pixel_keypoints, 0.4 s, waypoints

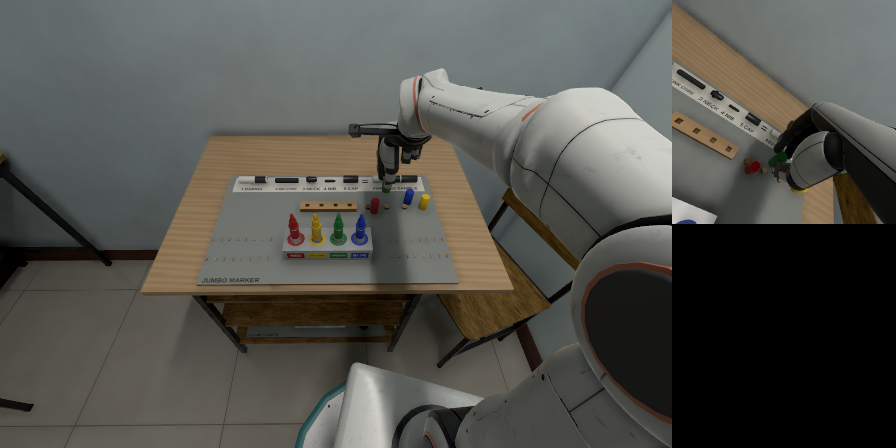R 131 -116 740, 2 67 74, 2 -74 67, 14, tips 22 49 176, 33 84 178, 9 84 177, -14 59 80, -31 59 73. Camera 1435, 0 -63 -78

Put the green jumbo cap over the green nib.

R539346384537425395539417385t501512496i499495498m500496499r500502499l500500500
